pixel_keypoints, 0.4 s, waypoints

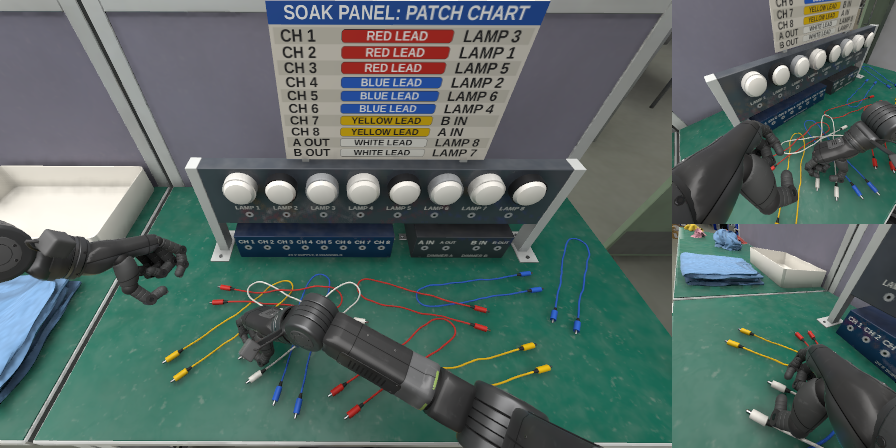R -177 263 645, -31 82 49, -66 -55 51, 13, tips 17 27 106, 18 66 107, 6 43 74, -10 40 66, -21 39 60. L -273 105 526, 46 74 49, -32 65 -69, 13, tips 17 -27 106, 18 -66 108, 6 -43 75, -10 -40 66, -22 -39 60. Base. Head 0 47. Camera 1485, 0 -68 -73

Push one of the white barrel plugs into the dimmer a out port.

R425631542417696538409679537t500500500i500500500m500500500r500500500l500500500 L283514500332604497347578503t500500500i500500500m500500500r500500500l501500500 B500500500
